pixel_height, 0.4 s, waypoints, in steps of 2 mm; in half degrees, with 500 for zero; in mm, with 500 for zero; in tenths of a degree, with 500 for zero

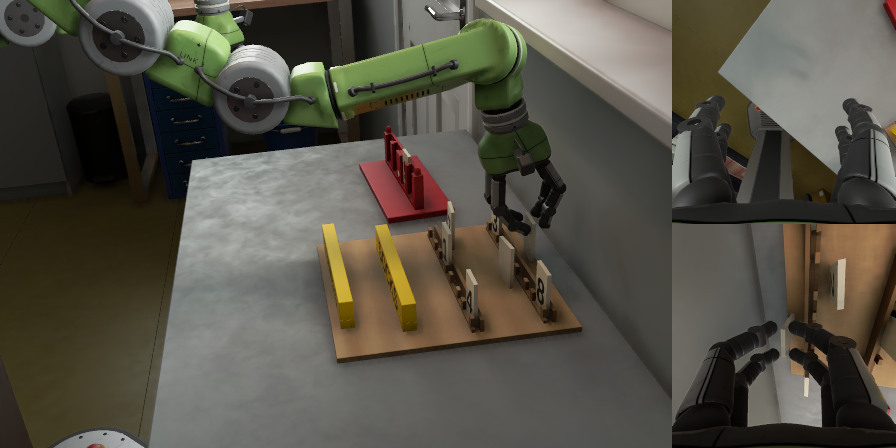R 239 513 952, 25 97 1, -97 25 -6, 12, tips 19 -14 146, 18 13 147, -18 14 147, -18 -14 147. L -236 416 1325, 0 100 0, 78 0 -62, 126, tips 18 74 147, 18 -74 147, -18 -74 147, -18 74 147. Base. Camera 1389, -4 47 88, 100 8 0

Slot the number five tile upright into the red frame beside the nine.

R529217437500500501488t500506500i500492500m500492500r500508500 L224093486500500500500 B500499500
